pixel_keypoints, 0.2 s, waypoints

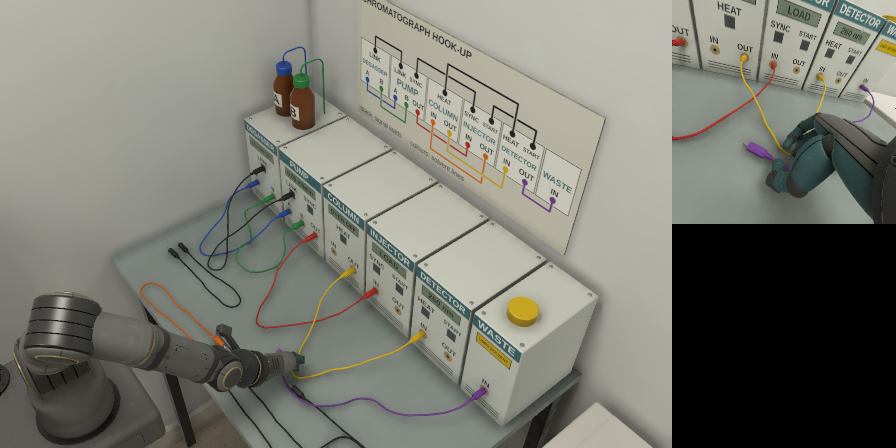R -109 281 1378, -7 33 94, 98 -13 12, 9, tips 15 24 90, 15 55 91, 6 37 62. Base. Camera 1163, -1 -73 -68

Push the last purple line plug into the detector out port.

R444695505435710504453706505t500500500i500500500m500500500 B500500500
